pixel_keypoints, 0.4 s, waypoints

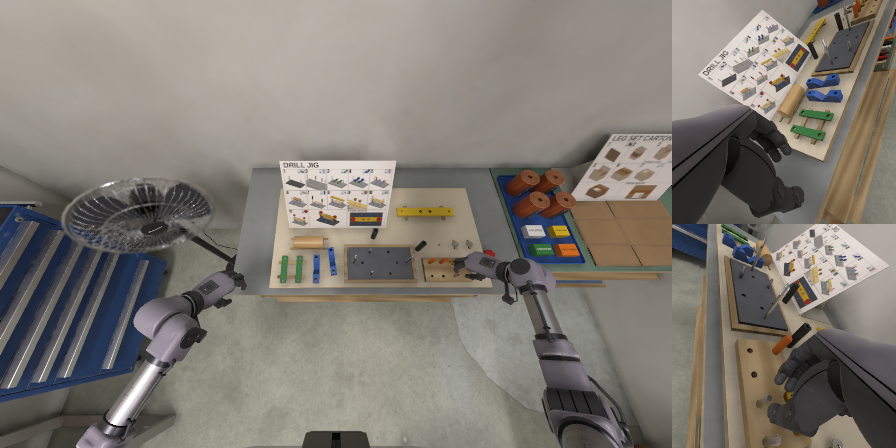R 469 180 833, 0 41 91, -77 -59 26, 22, tips 15 28 124, 22 66 126, 5 65 125, -11 40 66, -27 38 59. L -320 220 713, 0 41 91, -57 75 -33, 39, tips 15 -20 125, 23 -74 125, 5 -75 125, -13 -75 122, -34 -75 110. Base. Head 0 66. Camera 928, 0 -41 -91

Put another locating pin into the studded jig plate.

R639562535625577532618569528t500504500i499494499m500496500r500500499l500500499 L380594500391616498406588502t500501500i500500500m500499500r500500500l500500500 B500500500
